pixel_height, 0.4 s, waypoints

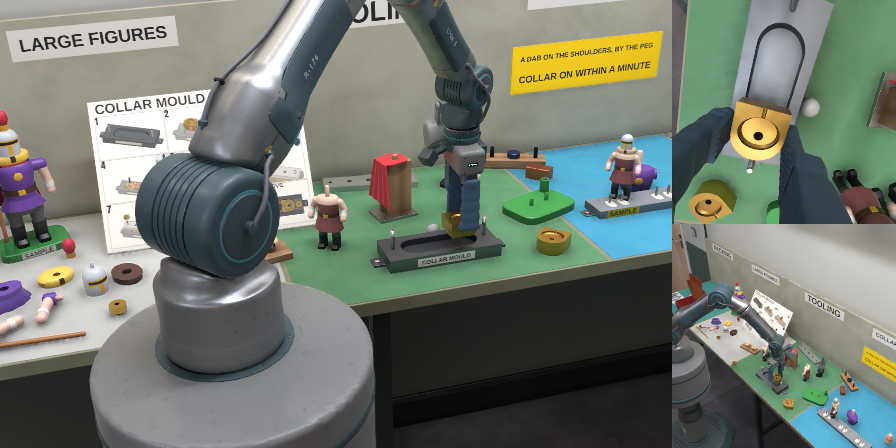R 194 621 1263, -2 100 8, -23 -8 97, 53. Base. Camera 691, -2 45 89, 100 5 0

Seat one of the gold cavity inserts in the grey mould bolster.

R455213064500500500490
